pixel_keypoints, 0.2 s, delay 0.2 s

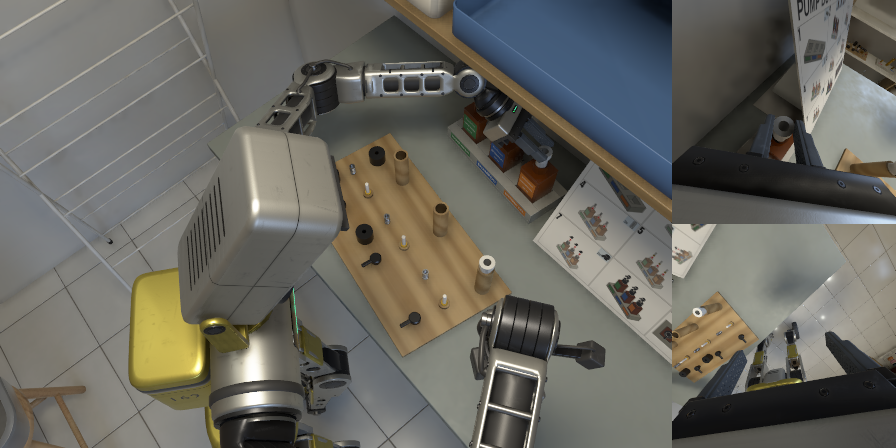R 221 206 817, 13 46 88, 12 87 -48, 110. L 405 -146 1198, 75 61 26, -49 77 -41, 27. Base. Camera 2049, -13 -47 -88

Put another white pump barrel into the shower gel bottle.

R675690500 L660338509699405513705386507
